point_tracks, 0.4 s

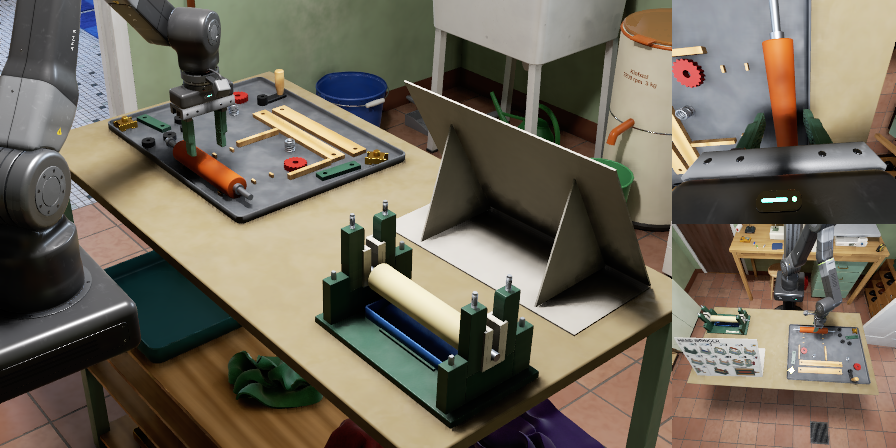R -244 -150 1832, 1 86 51, -79 32 -52, 54. Base. Camera 890, -1 -86 -51
0: (200.1, 84.0, 1.771)
1: (222.2, 137.8, 1.852)
2: (188.2, 148.9, 1.813)
base: (0.000, 0.000, 0.000)

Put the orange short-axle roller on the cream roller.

0: (201.6, 99.7, 1.787)
1: (223.4, 152.4, 1.868)
2: (189.8, 163.7, 1.829)
